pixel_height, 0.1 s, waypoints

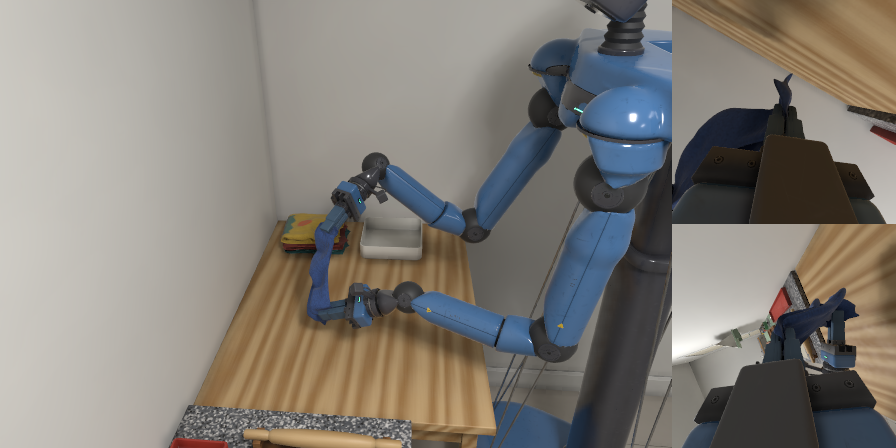R -49 646 1149, -59 45 -67, 28 89 36, 8. L -65 832 1055, -90 36 25, -14 31 -94, 7. Base. Camera 937, -2 48 88, 100 5 0

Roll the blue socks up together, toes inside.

R331225292498495501499 L320307124510498505499 B500500500
